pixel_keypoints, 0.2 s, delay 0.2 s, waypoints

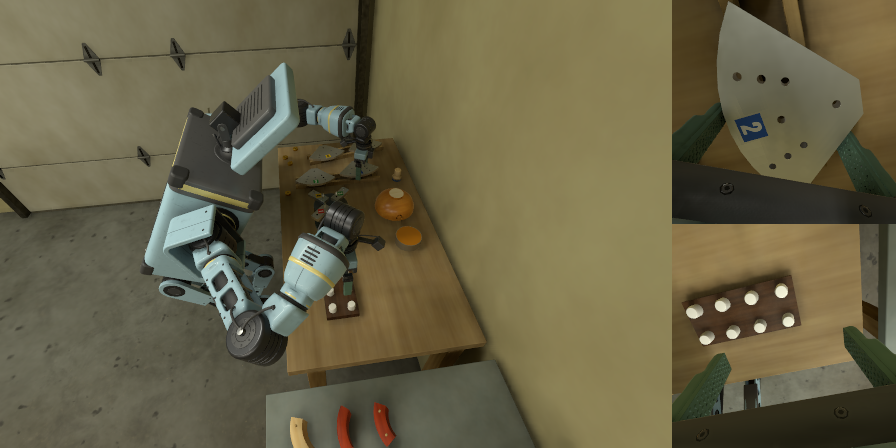R 21 130 885, 1 67 74, 14 74 -66, 110. L 115 -242 1449, 0 67 75, 32 -71 63, 106. Base. Camera 1769, 0 -67 -74

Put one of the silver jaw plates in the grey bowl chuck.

R507529500503541500511601500 L526374463526399464522422466 B500499500
